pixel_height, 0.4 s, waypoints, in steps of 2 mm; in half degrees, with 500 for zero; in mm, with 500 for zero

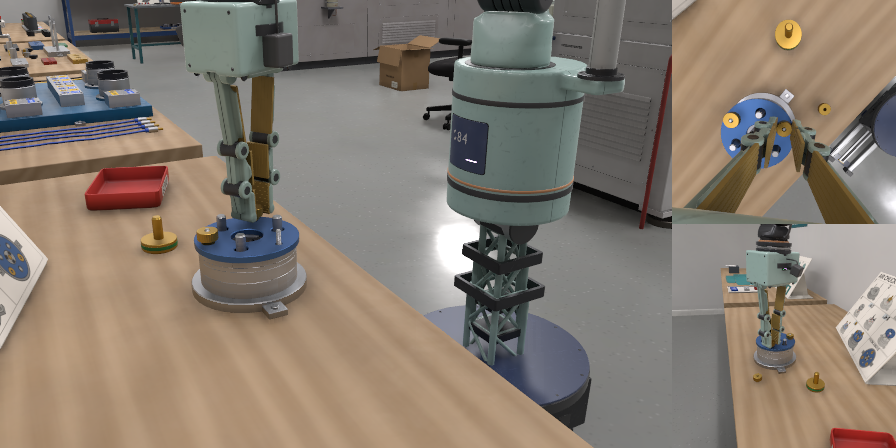R -109 281 794, 0 100 0, 52 0 86, 24. Camera 1231, 0 37 93, 100 1 0

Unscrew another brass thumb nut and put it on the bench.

R250198474500425500492
